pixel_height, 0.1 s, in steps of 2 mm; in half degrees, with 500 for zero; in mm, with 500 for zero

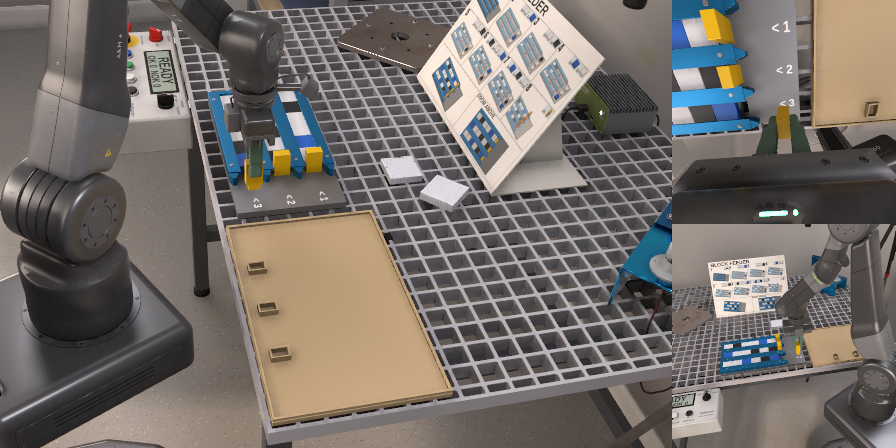R -82 822 1143, 0 100 -1, 24 -1 -97, 15. Camera 1771, 4 63 77, 100 -6 0

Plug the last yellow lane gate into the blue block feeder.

R250151471501500500485
